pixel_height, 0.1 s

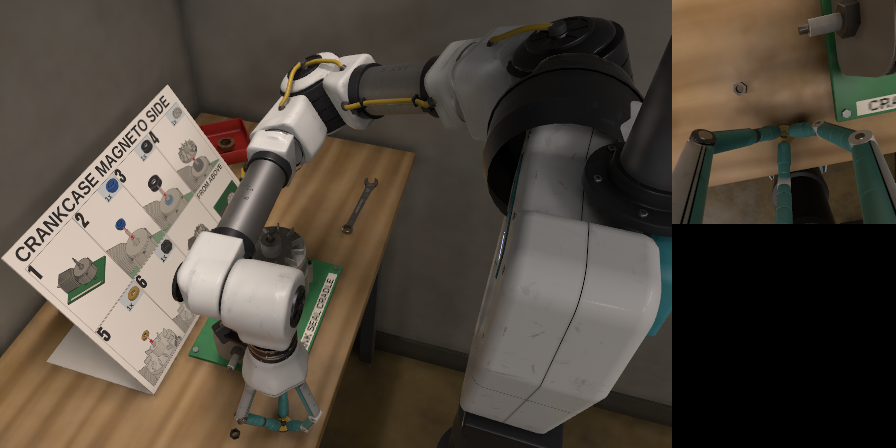R -74 801 393, 0 100 1, 86 0 52, 11, tips 0 -11 199, 11 6 199, -10 6 199. Base. Camera 815, 0 71 70, 100 0 0

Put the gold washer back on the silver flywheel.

R281413036500500500489t500510497i486492494m513492494 B500500500
